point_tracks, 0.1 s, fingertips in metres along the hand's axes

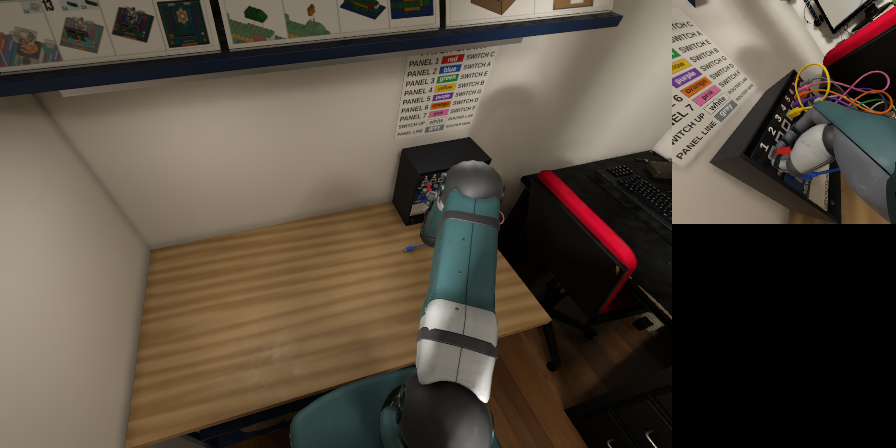R 305 -129 1049, -36 -60 71, 93 -19 31, 2, tips 12 35 124, 16 58 126, 6 45 63. Base. Head -15 49. Camera 1725, 0 -66 -75
0: (449.1, 204.4, 0.963)
1: (424.0, 184.7, 1.046)
2: (429.5, 183.8, 1.052)
3 thumb: (0.012, 0.035, 0.124)
4 index: (0.016, 0.058, 0.126)
5 middle: (0.006, 0.045, 0.063)
base: (0.000, 0.000, 0.000)
head: (-0.259, 0.850)

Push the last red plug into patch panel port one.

0: (447.4, 203.9, 0.965)
1: (422.5, 184.4, 1.047)
2: (427.5, 183.4, 1.054)
3 thumb: (0.016, 0.048, 0.120)
4 index: (0.019, 0.041, 0.120)
